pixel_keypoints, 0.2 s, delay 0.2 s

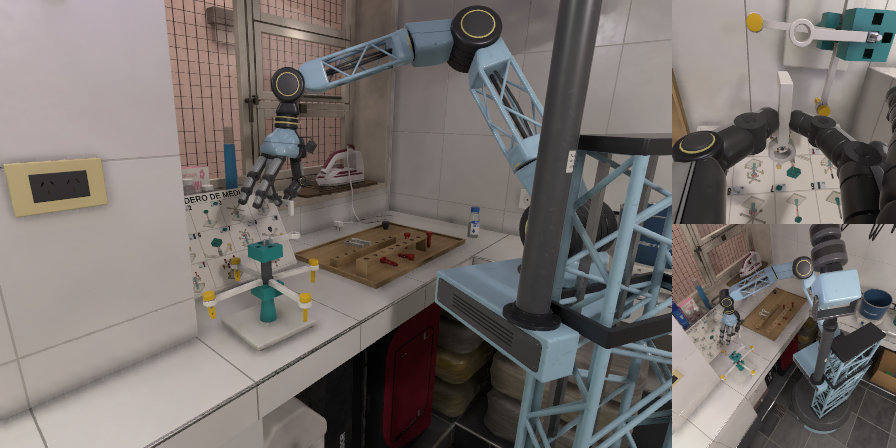R -140 -68 1010, -8 98 19, -68 9 -73, 5, tips 0 -15 175, 30 99 175, 0 13 177, -30 99 175. Base. Camera 503, 1 -96 -27

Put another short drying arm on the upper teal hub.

R420394412422469413415470417t500516493i500500500m500476489r500500500 B500500500
